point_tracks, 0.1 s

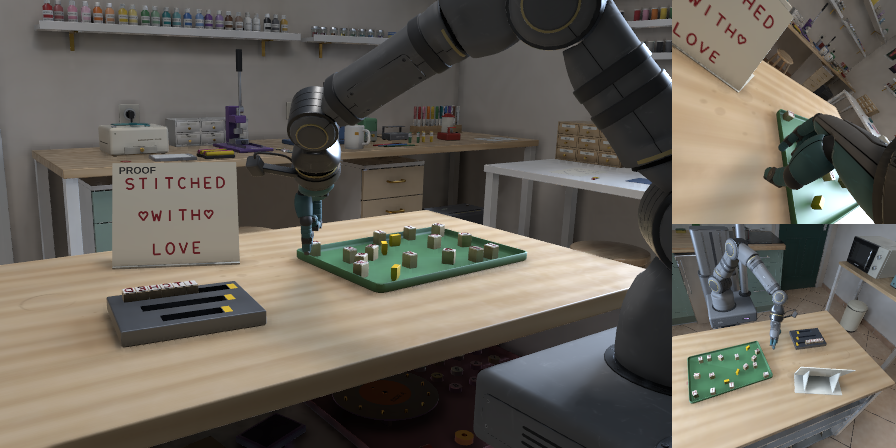R -41 28 967, -4 98 22, 6 -22 97, 17, tips 13 19 105, 13 60 106, 5 37 62. Base. Camera 307, 1 -97 -22
0: (309.7, 160.9, 0.940)
1: (305.9, 245.1, 0.949)
2: (308.3, 239.0, 0.985)
3: (0.013, 0.019, 0.105)
4: (0.013, 0.060, 0.106)
5: (0.005, 0.037, 0.062)
base: (0.000, 0.000, 0.000)

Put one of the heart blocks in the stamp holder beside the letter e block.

0: (349.8, 159.7, 0.978)
1: (344.4, 240.5, 0.987)
2: (350.0, 235.0, 1.022)
3: (0.013, 0.018, 0.105)
5: (0.005, 0.036, 0.062)
